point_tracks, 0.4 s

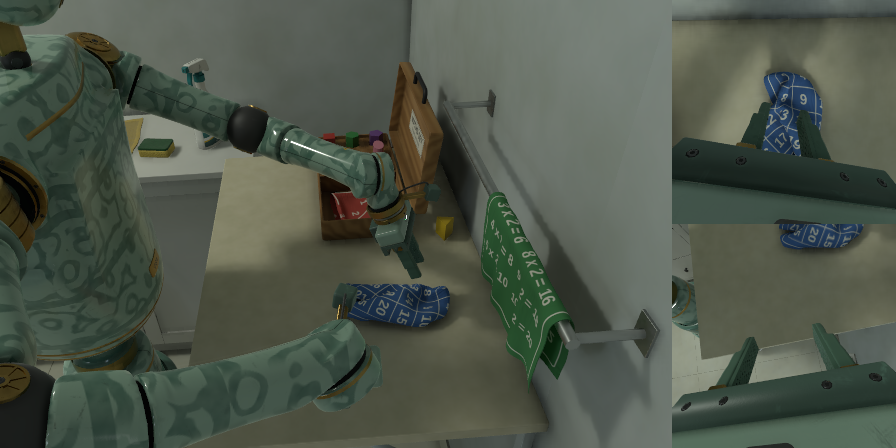R -3 205 768, -1 30 95, 100 -7 3, 69. L 151 77 1068, 44 77 46, -22 59 -78, 35. Base. Camera 805, -4 -80 -60
0: (333.2, 368.0, 0.654)
1: (300.2, 375.4, 0.767)
2: (365.2, 370.4, 0.769)
10: (389.9, 214.1, 1.013)
11: (413.0, 272.9, 1.047)
12: (416.2, 254.4, 1.089)
base: (0.000, 0.000, 0.000)

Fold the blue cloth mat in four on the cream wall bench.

0: (333.1, 367.6, 0.654)
1: (300.1, 375.1, 0.767)
2: (365.2, 370.0, 0.769)
10: (372.0, 192.6, 1.003)
11: (387.0, 253.7, 1.046)
12: (389.5, 235.8, 1.089)
